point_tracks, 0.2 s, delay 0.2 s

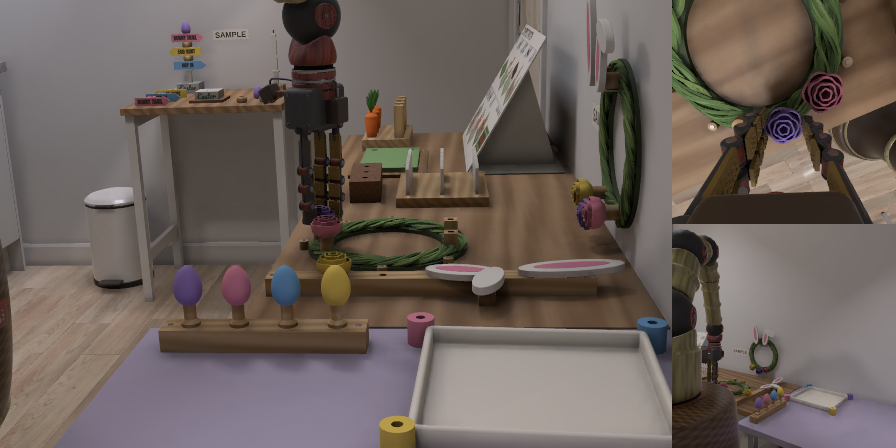R -25 -26 1330, 3 96 26, -50 25 -83, 41. Base. Camera 1196, -4 -96 -27
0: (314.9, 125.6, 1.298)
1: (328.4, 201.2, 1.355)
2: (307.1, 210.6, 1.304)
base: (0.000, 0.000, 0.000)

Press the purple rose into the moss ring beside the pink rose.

0: (314.2, 123.9, 1.297)
1: (326.0, 200.5, 1.349)
2: (309.2, 208.0, 1.309)
